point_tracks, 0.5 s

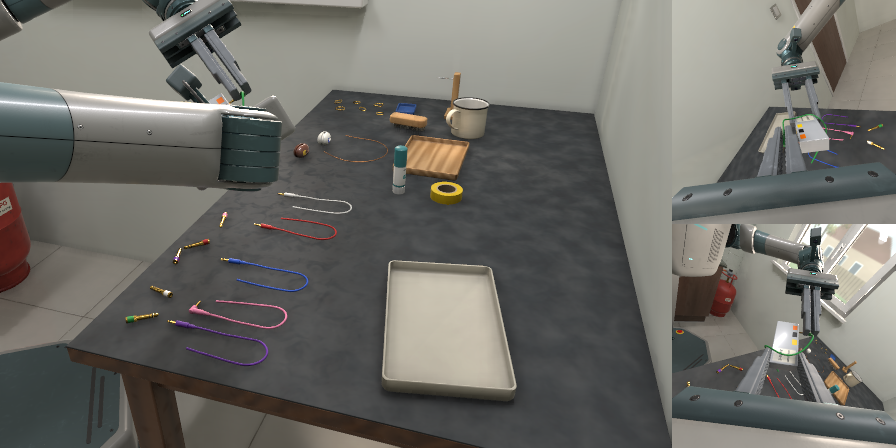R -145 -119 794, -22 -18 96, 83 -55 8, 47. L -142 -198 830, 53 74 -41, -83 56 -8, 6. Camera 532, 0 -86 -50
0: (234.6, 140.6, 0.679)
1: (209.8, 149.7, 0.792)
2: (250.8, 123.7, 0.797)
10: (200.3, 35.6, 0.880)
11: (229.0, 90.6, 0.829)
12: (244.3, 80.9, 0.831)

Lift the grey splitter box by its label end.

0: (234.6, 140.7, 0.679)
1: (212.8, 147.7, 0.792)
2: (247.8, 125.5, 0.797)
10: (193.4, 39.6, 0.879)
11: (223.4, 93.8, 0.829)
12: (235.3, 86.3, 0.831)
